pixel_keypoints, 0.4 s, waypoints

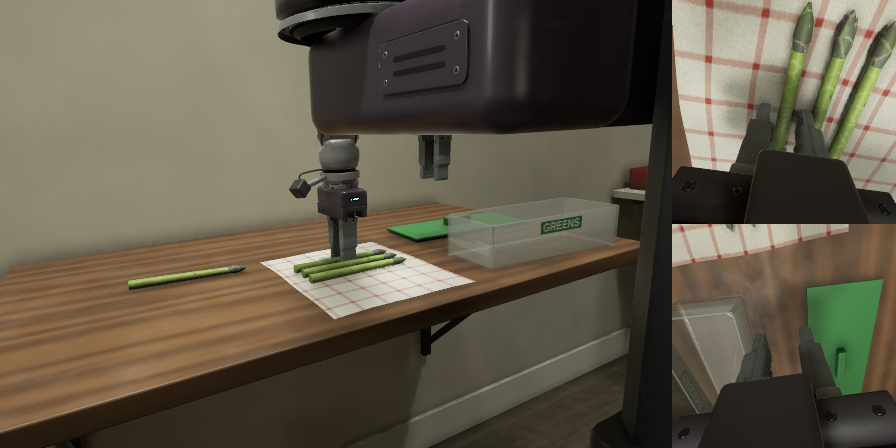R 190 -99 875, 3 97 23, -48 -18 86, 30. L 13 55 821, 4 98 22, 48 17 -86, 26. Base. Camera 250, -4 -98 -22

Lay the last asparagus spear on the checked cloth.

R597328500605424500588421500 L502437497 B500500500
